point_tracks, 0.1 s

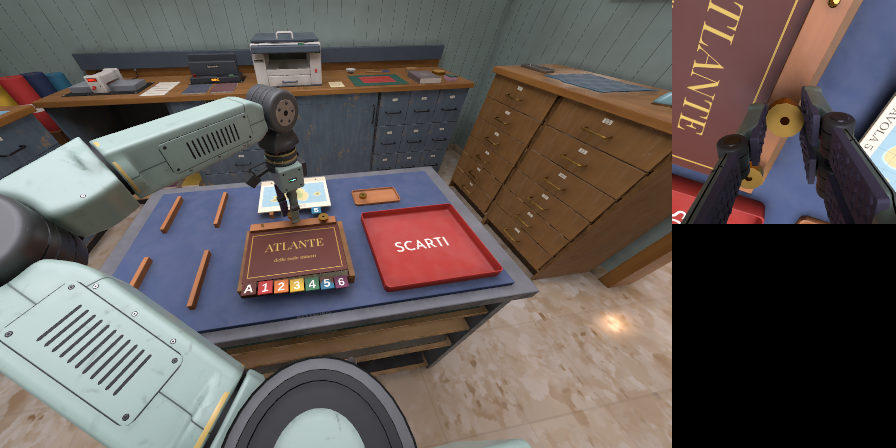R -111 -30 569, 1 71 71, -55 -59 59, 24. Base. Camera 1350, 0 -71 -71
0: (283.4, 169.9, 0.484)
1: (295.2, 216.1, 0.556)
2: (287.7, 206.4, 0.582)
base: (0.000, 0.000, 0.000)

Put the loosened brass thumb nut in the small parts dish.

0: (292.9, 160.8, 0.487)
1: (301.2, 207.6, 0.560)
2: (297.8, 199.3, 0.584)
